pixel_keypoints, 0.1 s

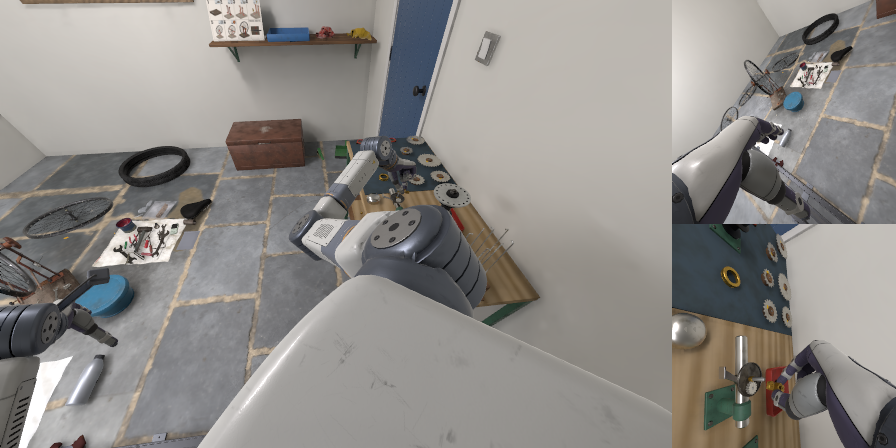R 246 -128 813, 39 80 46, 61 -59 52, 1, tips 16 34 124, 16 57 125, 6 44 64, -10 41 57, -22 41 52. L -526 227 491, 0 66 75, 88 36 -32, 96, tips 15 12 123, 21 -106 124, 4 -106 125, -13 -107 122, -28 -104 102. Base. Head -61 49. Camera 663, 0 -66 -75

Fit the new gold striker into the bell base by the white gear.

R554398512562445513564443506t501510497i501490496m500500499r499501499l500501499 L208621499 B500500500 E500500
